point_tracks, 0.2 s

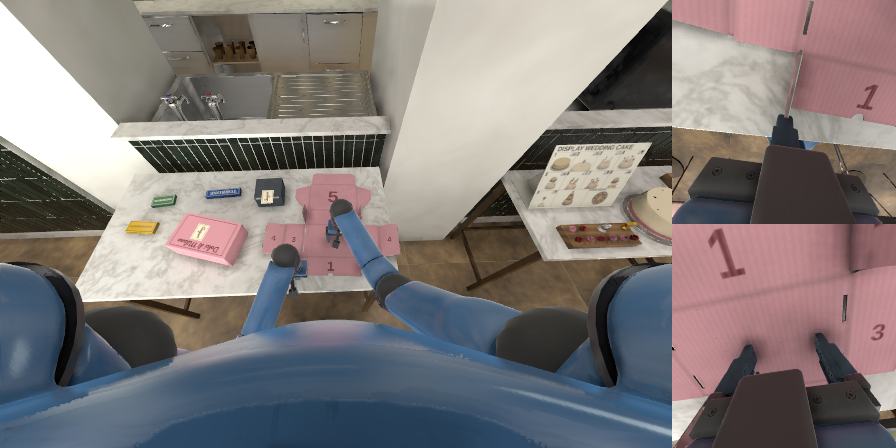R 18 63 946, 0 49 87, 100 2 -1, 85. L -144 194 840, 0 45 89, 100 2 -1, 0. Base. Head 0 60. Camera 866, 0 -50 -87
0: (339.7, 224.0, 0.841)
1: (326.8, 237.7, 0.946)
2: (351.6, 238.2, 0.945)
10: (291.0, 265.7, 0.733)
11: (299.3, 274.8, 0.840)
12: (294.0, 274.6, 0.840)
base: (0.000, 0.000, 0.000)
head: (0.001, 1.052)

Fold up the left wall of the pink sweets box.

0: (339.7, 225.5, 0.853)
1: (326.9, 239.1, 0.958)
2: (351.4, 239.5, 0.957)
10: (290.9, 263.2, 0.734)
11: (299.2, 272.6, 0.841)
12: (293.9, 272.5, 0.841)
head: (-0.002, 1.051)
